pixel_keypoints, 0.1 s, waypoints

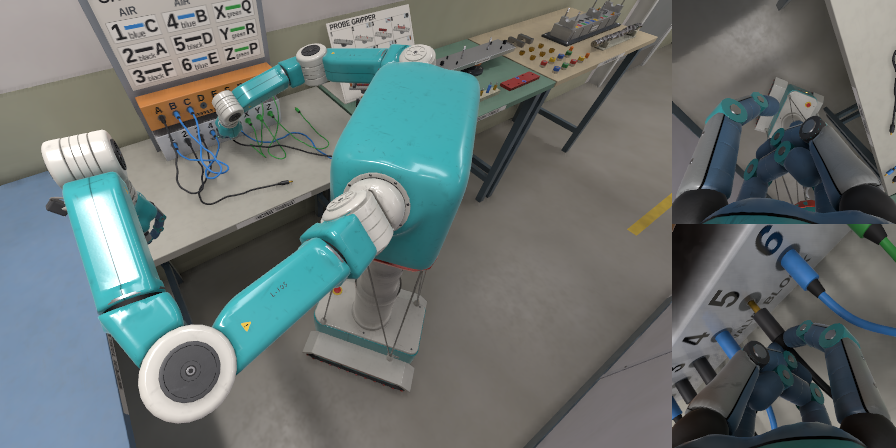R -377 -315 1144, -29 12 95, 42 91 1, 0, tips 0 18 95, 9 0 119, 0 -16 67, -8 0 119. L -349 29 590, -16 50 85, -75 -62 22, 0, tips 0 -18 95, 15 0 123, 0 16 67, -15 0 123. Base. Camera 1597, 1 -62 -78

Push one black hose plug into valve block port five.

R392343501391361500393369500t500505488i487500492m500500508r512500493 L284467501306517501314527501t500494490i501500499m500501509r500500500 B500500500
